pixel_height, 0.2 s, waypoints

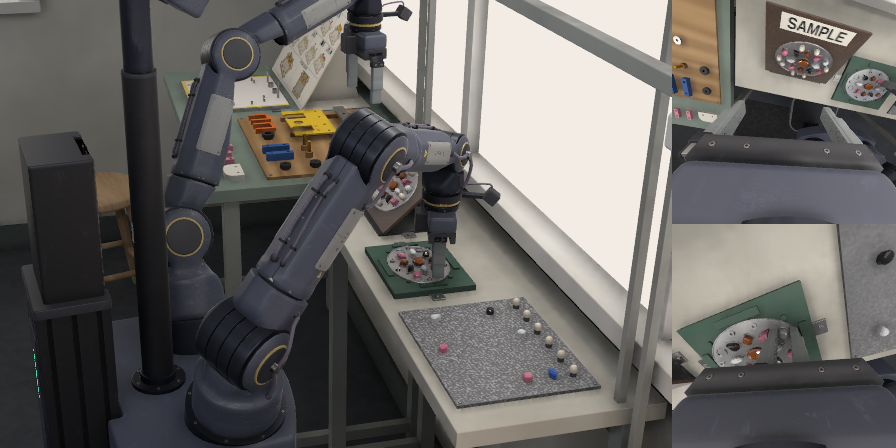R 188 832 1664, 0 100 0, -3 0 -100, 17. L 59 598 1989, 0 100 0, 37 0 -93, 110. Base. Camera 857, 0 41 91, 100 -1 0

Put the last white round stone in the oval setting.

R437259040500500500500 L363088259 B500500500
